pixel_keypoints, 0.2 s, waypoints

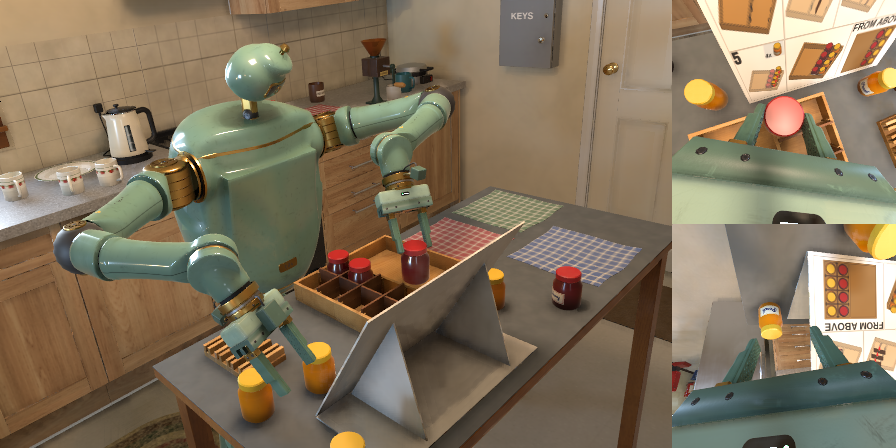R -64 229 887, 59 80 8, 45 -40 80, 70. L 164 44 1208, 21 96 -16, -97 18 -18, 51. Base. Camera 716, -9 -91 -40

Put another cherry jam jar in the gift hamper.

R412627500 L556461502555546503582538502 B500500500
